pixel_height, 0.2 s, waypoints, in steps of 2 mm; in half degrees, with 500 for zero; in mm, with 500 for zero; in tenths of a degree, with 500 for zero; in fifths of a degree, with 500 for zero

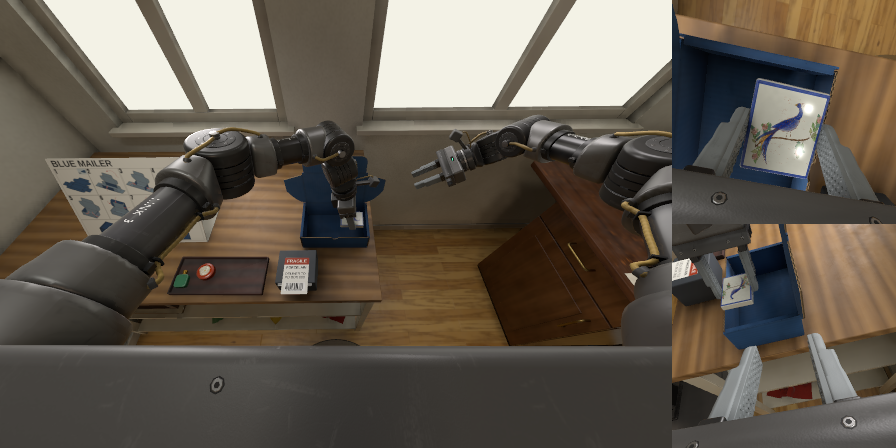R 255 503 509, -82 57 1, 1 0 100, 41. L 52 598 429, 21 98 -2, -3 -2 -100, 58. Base. Head 0 56. Camera 1521, 0 83 56, 100 0 0

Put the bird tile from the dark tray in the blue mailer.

R416178509 L351216462501498500495 B500500500
